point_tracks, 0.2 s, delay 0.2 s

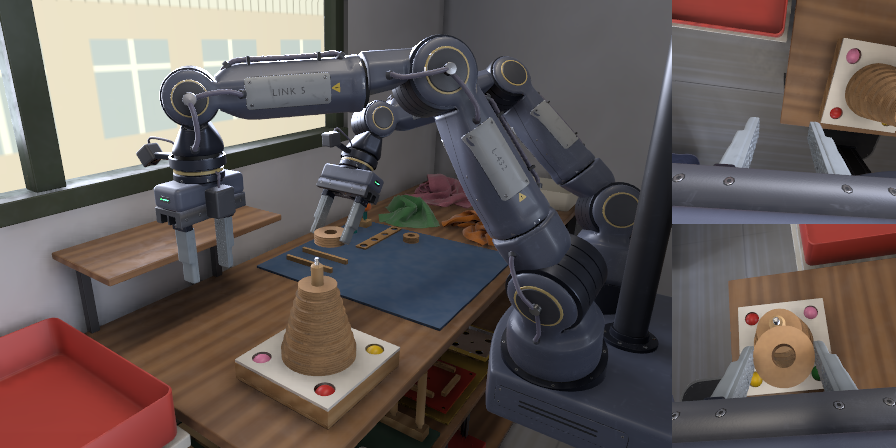R -8 15 919, -35 93 -14, -77 -21 60, 59. L -172 55 689, 1 94 33, 56 -28 78, 50. Base. Camera 591, 0 -94 -34
0: (353.6, 170.9, 0.935)
1: (347.6, 236.3, 0.895)
2: (314.1, 226.9, 0.942)
10: (198.9, 177.8, 0.649)
11: (226.8, 255.3, 0.716)
12: (187.7, 273.1, 0.662)
base: (0.000, 0.000, 0.000)

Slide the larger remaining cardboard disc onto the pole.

0: (341.1, 181.4, 0.898)
1: (333.5, 250.0, 0.858)
2: (299.9, 239.4, 0.904)
10: (199.1, 177.6, 0.649)
11: (227.0, 255.2, 0.716)
12: (187.9, 273.0, 0.662)
